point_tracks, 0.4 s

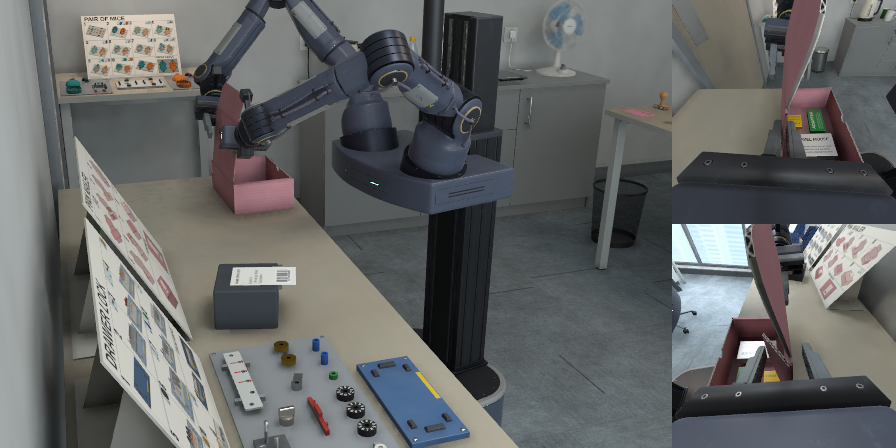R -291 -232 2004, 24 74 -63, -93 -2 -37, 50. L -243 -182 1880, -36 15 92, 93 1 37, 7. Base. Camera 659, 1 -93 -35
0: (214.2, 102.1, 2.080)
1: (234.4, 133.0, 2.017)
2: (207.3, 131.4, 1.991)
10: (246.7, 134.3, 1.770)
11: (239.1, 147.2, 1.885)
12: (228.1, 146.7, 1.875)
base: (0.000, 0.000, 0.000)

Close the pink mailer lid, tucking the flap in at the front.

0: (216.9, 100.9, 2.100)
1: (237.6, 131.3, 2.038)
2: (210.9, 130.1, 2.012)
10: (246.7, 134.3, 1.770)
11: (237.8, 147.0, 1.884)
12: (229.4, 146.6, 1.876)
